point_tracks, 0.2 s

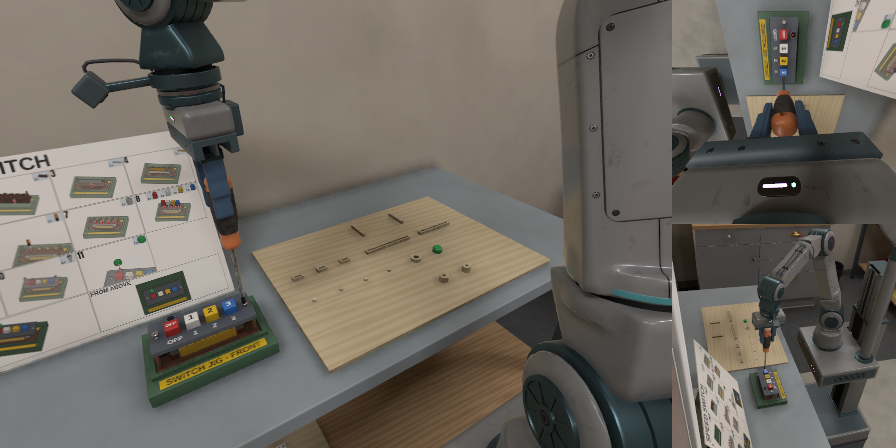R -146 -28 442, 6 86 51, -56 -40 73, 31. Camera 1270, -4 -87 -49
0: (191.3, 100.3, 0.381)
1: (223.6, 208.0, 0.424)
2: (210.5, 193.6, 0.461)

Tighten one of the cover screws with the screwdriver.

0: (193.8, 103.9, 0.387)
1: (215.1, 210.8, 0.428)
2: (221.1, 196.1, 0.464)
